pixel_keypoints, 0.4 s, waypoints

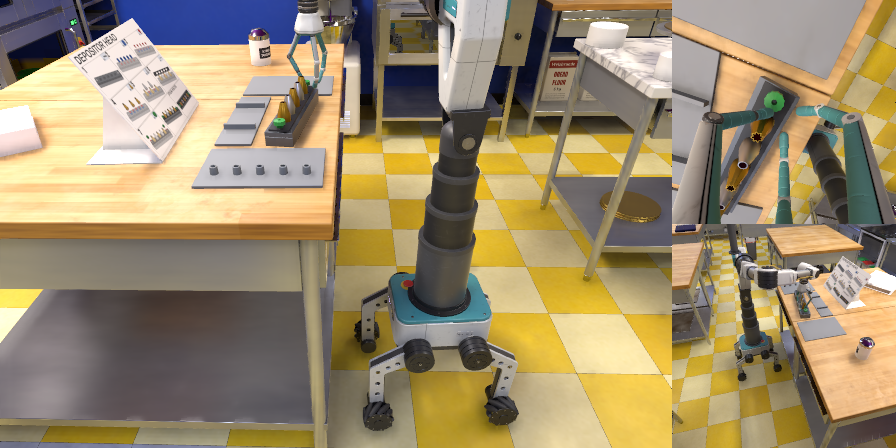R -75 -444 1483, 2 83 56, 98 9 -17, 41, tips 0 -25 199, 24 14 199, -24 14 199. Base. Camera 1438, -2 -83 -56

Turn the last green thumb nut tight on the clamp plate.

R470225514462283514484285513t500491502i499500500m501500500 B500499500
